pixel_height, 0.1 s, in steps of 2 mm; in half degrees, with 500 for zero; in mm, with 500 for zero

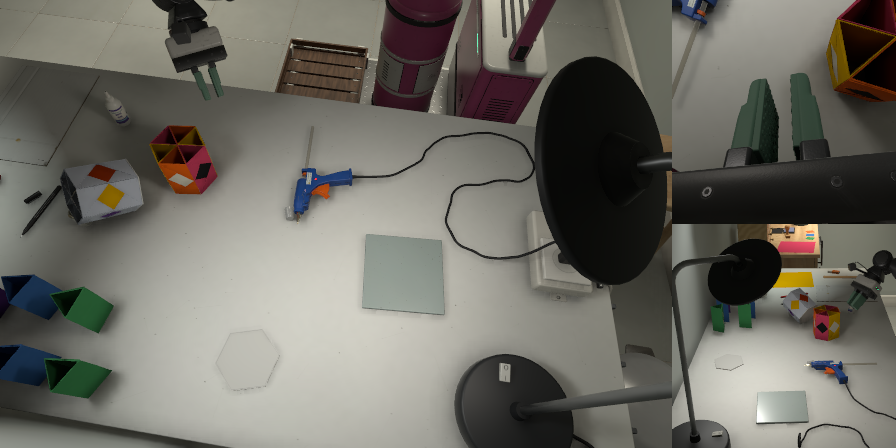R -219 579 582, 30 71 -64, -91 0 -42, 13. Camera 1485, 2 89 46, 100 -3 0

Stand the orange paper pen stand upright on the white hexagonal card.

R208094455500499499500
